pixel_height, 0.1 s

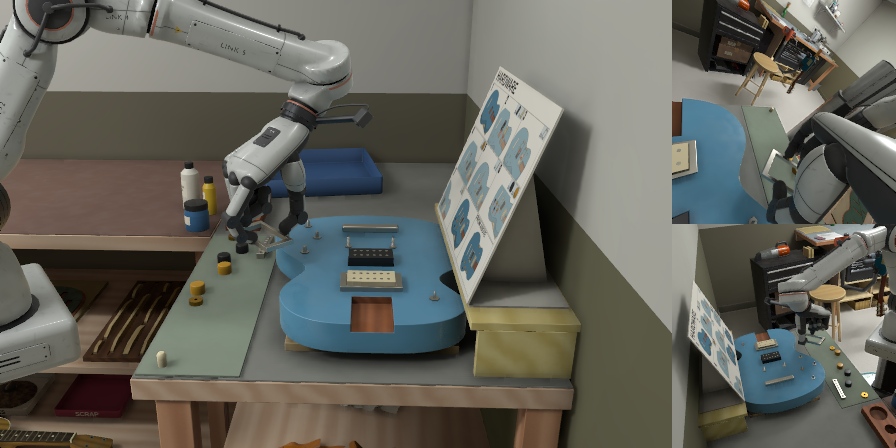R -112 406 1014, -2 100 3, -77 1 -64, 27, tips 23 33 156, 23 99 157, 9 64 92, -14 60 81, -31 58 74. Base. Camera 512, 0 35 94, 100 0 0

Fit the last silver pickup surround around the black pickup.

R301236107500473500485t501512496i502488496m500500498r499501498l500501499 B500500500
